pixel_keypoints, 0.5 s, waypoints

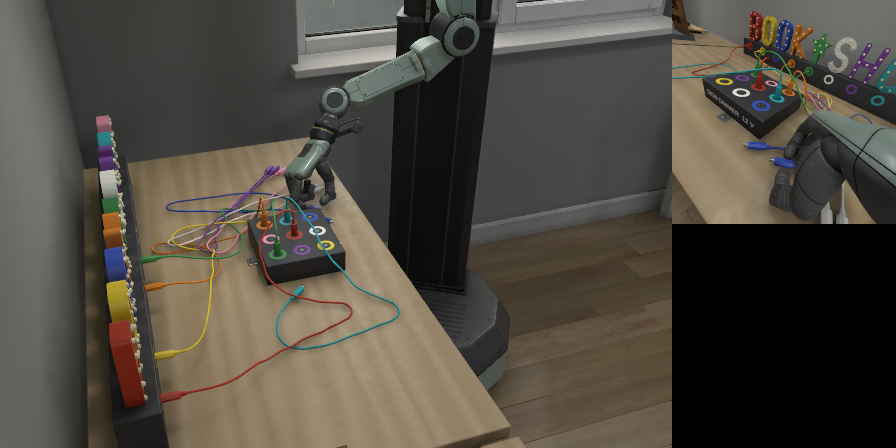R -47 -36 1621, 21 94 27, -81 32 -49, 10, tips 22 35 129, 23 77 131, 8 52 89, -14 48 80. Base. Camera 840, -1 -85 -53

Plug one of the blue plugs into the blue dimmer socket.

R470409504488476505475483502t500500500i500501500m500500500r500500500 B500500500
